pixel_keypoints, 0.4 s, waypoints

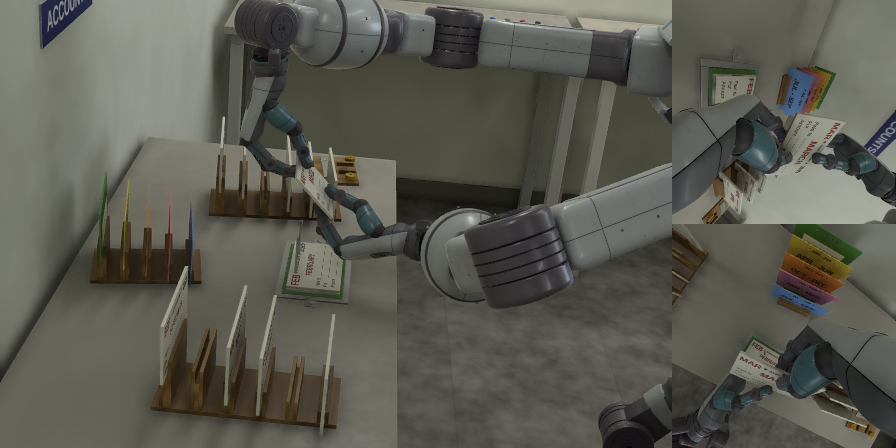R -65 -104 1860, 64 71 30, -77 56 31, 3, tips 19 46 153, 32 68 154, 11 70 155. L -14 -46 1880, -57 -74 37, 72 -66 -20, 0, tips 22 -48 153, 34 -66 154, 5 -68 155. Base. Camera 907, 8 -90 -42

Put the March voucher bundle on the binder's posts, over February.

R405321495455392496439409498t501494499i501507500m499506499 L539541501500465502493477503t504465483i495521489m501513494 B500500500
